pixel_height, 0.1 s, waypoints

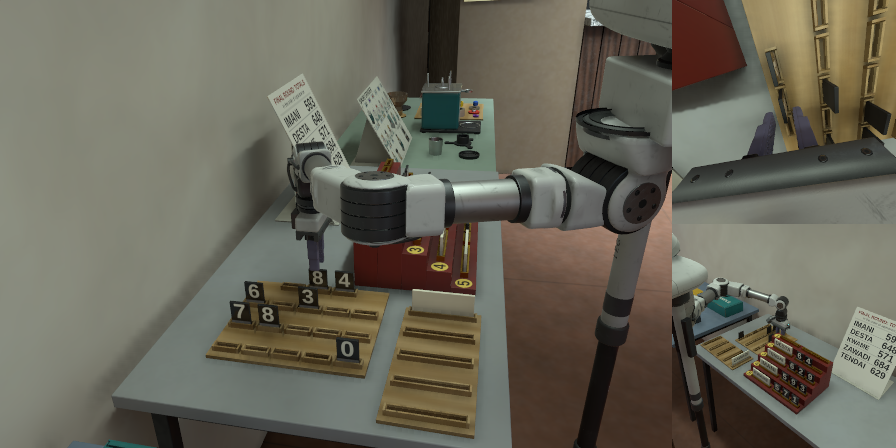R -63 580 1053, 0 100 0, -24 -1 -97, 26. Base. Camera 664, -2 43 90, 100 4 0

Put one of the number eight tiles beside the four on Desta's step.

R316263078501500500500 B500500500
